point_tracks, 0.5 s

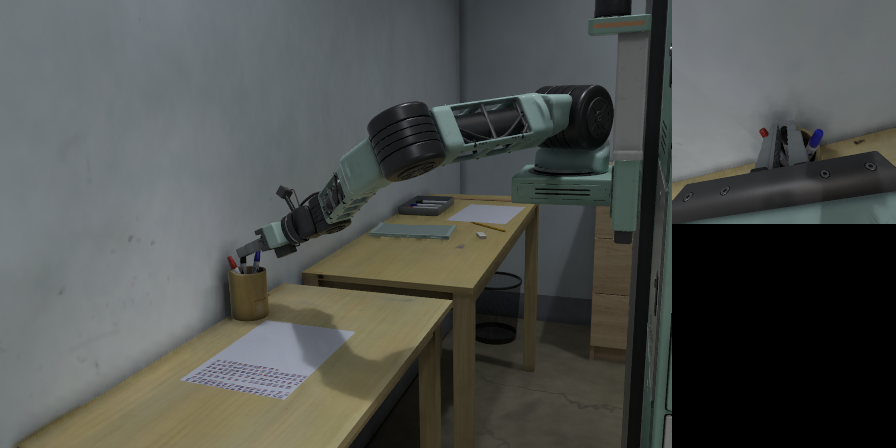R -198 59 1385, -83 37 42, 42 -8 90, 11. Camera 498, -5 -97 -22
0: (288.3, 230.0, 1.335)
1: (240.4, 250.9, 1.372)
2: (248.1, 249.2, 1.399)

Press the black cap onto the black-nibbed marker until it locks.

0: (288.1, 227.8, 1.336)
1: (241.5, 248.5, 1.376)
2: (246.6, 247.4, 1.395)
